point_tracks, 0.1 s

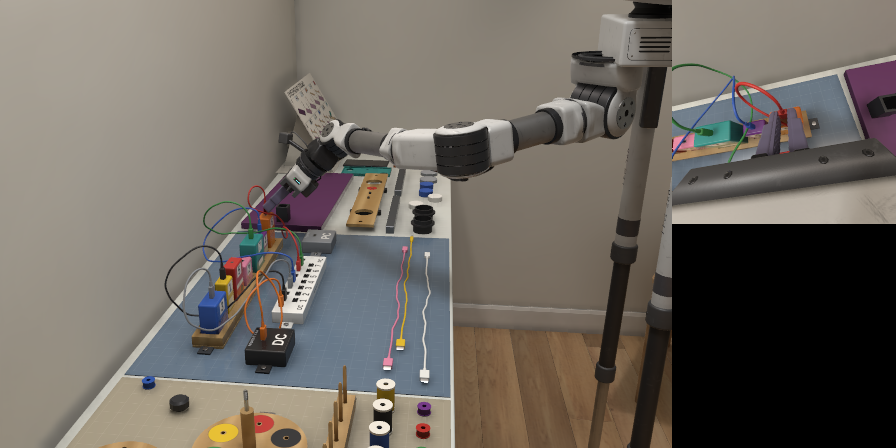R -149 -45 1579, -70 63 34, 14 -35 93, 11. Base. Camera 1381, -2 -94 -34
0: (305.3, 168.8, 1.538)
1: (267.7, 205.6, 1.565)
2: (270.9, 201.2, 1.594)
base: (0.000, 0.000, 0.000)

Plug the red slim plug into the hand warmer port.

0: (305.1, 173.6, 1.542)
1: (268.5, 209.8, 1.574)
2: (270.6, 206.9, 1.593)
